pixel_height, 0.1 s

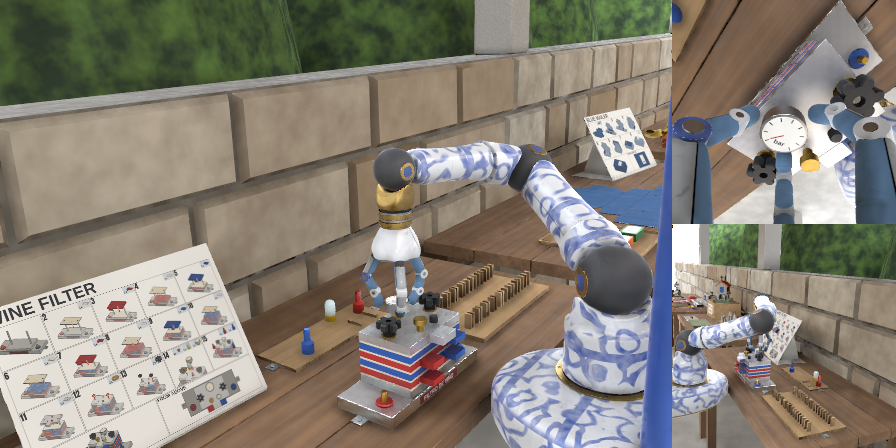R 88 474 1102, -1 100 0, 89 1 -45, 54, tips 0 -35 146, 31 17 146, -30 17 146. Base. Camera 630, -1 28 96, 100 5 0

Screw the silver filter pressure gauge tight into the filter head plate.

R396301157500501500494t500505500i496498500m504498500 B500500500
